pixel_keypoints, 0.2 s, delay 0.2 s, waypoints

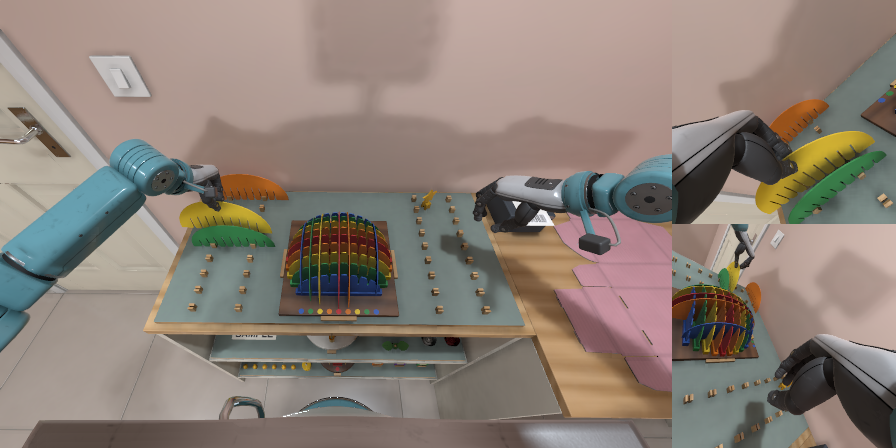R 298 -6 525, -9 52 85, -63 -69 36, 20, tips 15 30 124, 21 64 125, 4 64 125. L -280 -48 640, 0 62 78, -2 78 -62, 0, tips 15 -38 124, 21 -50 126, 4 -52 125. Base. Head 0 52. Camera 625, 0 -62 -79

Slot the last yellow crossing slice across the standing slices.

R695433500660505498642482502t500500500i500500500m500500500 L368401487t501490497i499508497m500504498 B500500500 E499500
